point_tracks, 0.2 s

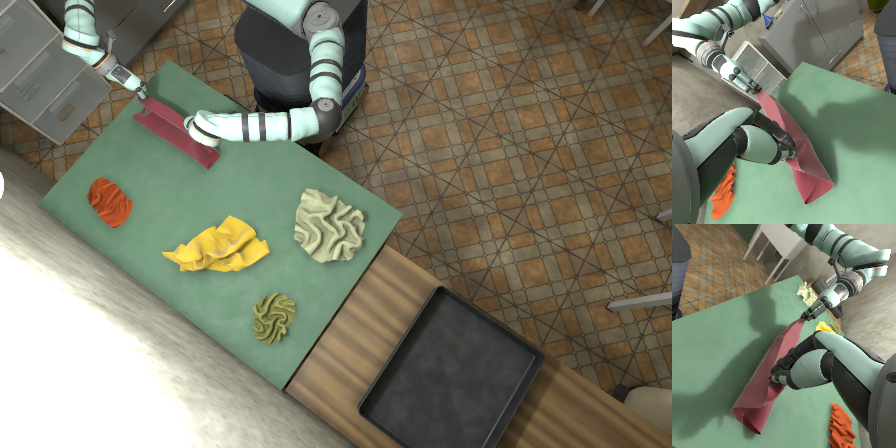R -558 -374 1279, 1 25 97, 82 55 -15, 0, tips 12 36 105, 18 43 105, 3 40 105. L -379 -252 1255, 1 24 97, 82 56 -14, 0, tips 13 -37 104, 18 -47 105, 3 -40 106. Base. Camera 1245, -1 -25 -97
0: (122.2, 69.3, 1.163)
1: (139.5, 91.8, 1.280)
2: (144.7, 95.3, 1.277)
3: (0.012, 0.036, 0.105)
4: (0.018, 0.043, 0.105)
5: (0.003, 0.040, 0.105)
10: (187.6, 113.8, 1.139)
11: (204.2, 136.0, 1.254)
12: (198.8, 132.3, 1.257)
13: (0.013, -0.037, 0.104)
14: (0.018, -0.047, 0.105)
15: (0.003, -0.040, 0.106)
base: (0.000, 0.000, 0.000)

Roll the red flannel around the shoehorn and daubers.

0: (122.2, 69.3, 1.163)
1: (139.4, 91.7, 1.280)
2: (144.7, 95.3, 1.277)
3: (0.017, 0.070, 0.084)
4: (0.015, 0.020, 0.093)
5: (0.005, 0.027, 0.098)
10: (187.7, 113.8, 1.139)
11: (204.3, 136.1, 1.254)
12: (198.9, 132.3, 1.257)
13: (0.018, -0.070, 0.084)
14: (0.016, -0.027, 0.095)
15: (0.005, -0.027, 0.097)
